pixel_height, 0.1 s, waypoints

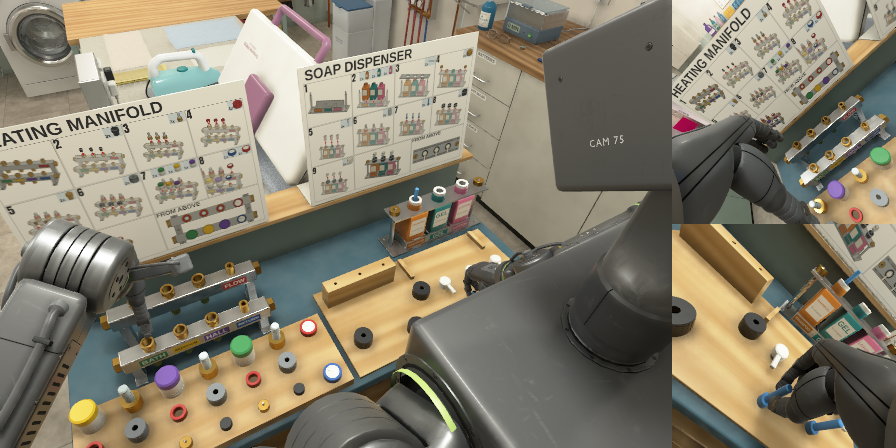R 304 749 556, 0 100 0, -46 0 89, 1, tips 13 30 105, 13 51 105, 5 37 62, -8 34 56, -18 33 50. L -253 462 335, 0 100 0, 46 0 -89, 81, tips 13 10 103, 18 -89 104, 3 -90 105, -11 -90 102, -24 -88 86. Base. Camera 794, 1 69 72, 100 -1 0

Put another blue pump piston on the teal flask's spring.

R472296046500500500499t500502500i500497500m500500500r500501499l500500500 L138299332 B500500500
